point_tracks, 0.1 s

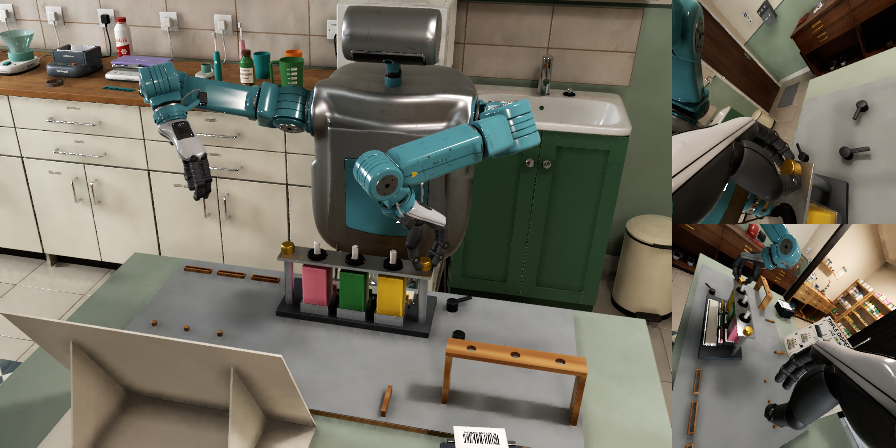R -278 -70 1389, 1 88 47, 51 40 -76, 32, tips 15 23 124, 24 70 125, 6 70 125. L 166 69 1309, -1 88 47, -83 26 -49, 18, tips 16 -31 124, 24 -64 125, 6 -64 125. Base. Camera 834, 0 -89 -46
0: (188.7, 130.6, 1.333)
1: (190.9, 183.0, 1.409)
2: (200.1, 192.4, 1.369)
3: (0.015, 0.023, 0.124)
4: (0.024, 0.070, 0.125)
5: (0.006, 0.070, 0.125)
10: (427.6, 202.5, 1.253)
11: (415.4, 262.6, 1.300)
12: (431.1, 256.9, 1.319)
13: (0.016, -0.031, 0.124)
14: (0.024, -0.064, 0.125)
15: (0.006, -0.064, 0.125)
base: (0.000, 0.000, 0.000)

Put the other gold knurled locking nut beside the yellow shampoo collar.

0: (188.8, 130.7, 1.332)
1: (190.9, 183.1, 1.409)
2: (200.2, 192.6, 1.369)
10: (427.5, 203.2, 1.252)
11: (415.7, 263.1, 1.300)
12: (430.6, 257.8, 1.318)
